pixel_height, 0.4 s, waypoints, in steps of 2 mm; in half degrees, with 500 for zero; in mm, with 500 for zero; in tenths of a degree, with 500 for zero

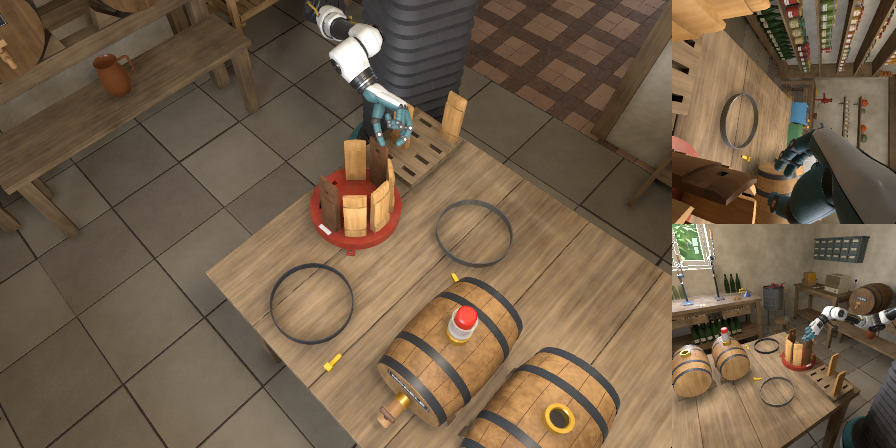R 91 895 782, -2 68 -74, 100 -2 -4, 25, tips 15 26 124, 24 67 125, 6 67 125, -10 40 66, -22 39 59. Base. Camera 1909, -4 85 52, 100 5 0

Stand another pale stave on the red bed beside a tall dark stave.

R400111503496448500501t500500500i500500500m500500500r500500500l500500500 B500500500
